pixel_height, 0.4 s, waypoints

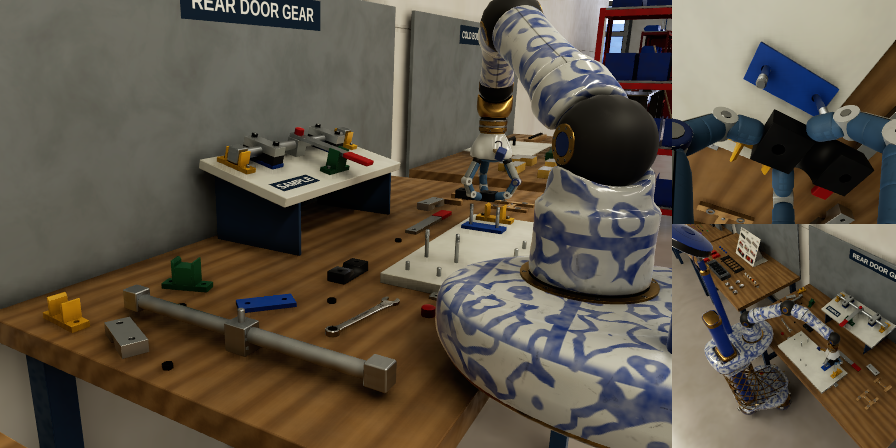R 343 291 1282, 0 100 0, -85 -1 53, 37, tips 0 -25 132, 25 13 133, -24 13 133. Base. Camera 376, 0 26 96, 100 0 0

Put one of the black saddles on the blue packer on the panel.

R495203082500500500486t500502499i488498494m512498494 B500500500
